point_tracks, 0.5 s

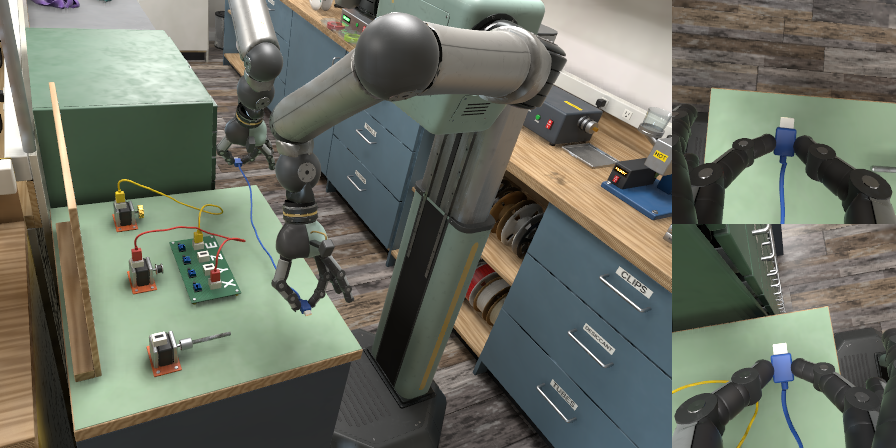R -234 -156 1274, -30 50 81, 92 -8 39, 13, tips 0 -18 145, 23 85 142, 0 13 146, -23 79 144. L -56 135 946, 3 97 24, -88 14 -45, 14, tips 0 17 145, 23 -78 145, 0 -14 146, -23 -82 144. Base. Camera 755, 15 -81 -56
0: (245.8, 125.6, 1.177)
1: (230.9, 158.3, 1.268)
2: (244.6, 157.9, 1.281)
3: (0.000, -0.018, 0.145)
4: (0.023, 0.085, 0.142)
5: (0.000, 0.013, 0.146)
6: (-0.023, 0.079, 0.144)
10: (300.4, 233.9, 0.917)
11: (294.9, 300.7, 0.939)
12: (312.1, 296.8, 0.954)
13: (0.000, 0.017, 0.145)
14: (0.023, -0.078, 0.145)
15: (0.000, -0.014, 0.146)
16: (-0.023, -0.082, 0.144)
base: (0.000, 0.000, 0.000)

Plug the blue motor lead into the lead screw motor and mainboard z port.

0: (225.4, 135.4, 1.070)
1: (212.8, 170.2, 1.163)
2: (221.8, 169.5, 1.171)
3: (0.000, -0.012, 0.142)
4: (0.023, 0.081, 0.144)
5: (0.000, 0.005, 0.143)
6: (-0.023, 0.078, 0.145)
10: (237.1, 238.1, 0.854)
11: (235.6, 307.5, 0.883)
12: (247.1, 305.0, 0.892)
13: (0.000, 0.013, 0.144)
14: (0.023, -0.084, 0.142)
15: (0.000, -0.007, 0.143)
16: (-0.023, -0.083, 0.143)
